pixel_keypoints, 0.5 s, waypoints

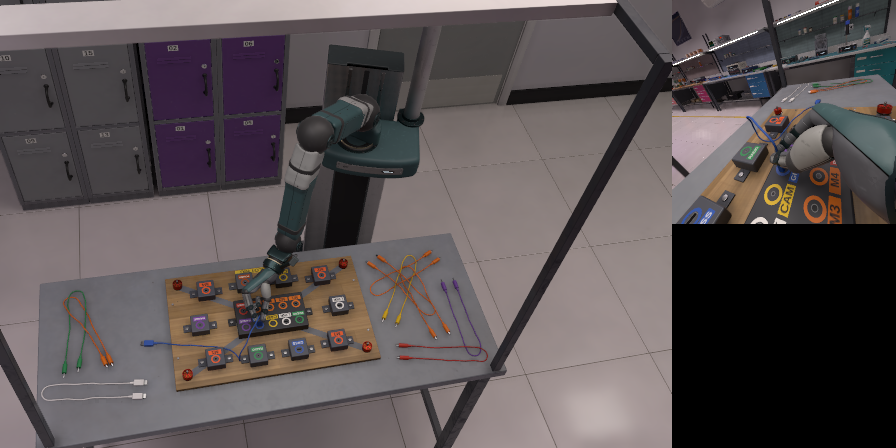R -217 264 2057, 13 99 -5, -96 11 -26, 0, tips 16 39 125, 16 54 126, 7 44 66. Base. Camera 1846, 10 -63 -77

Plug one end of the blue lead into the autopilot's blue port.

R418580506427640506420643507t501520492i503481492m500501497 B500500500
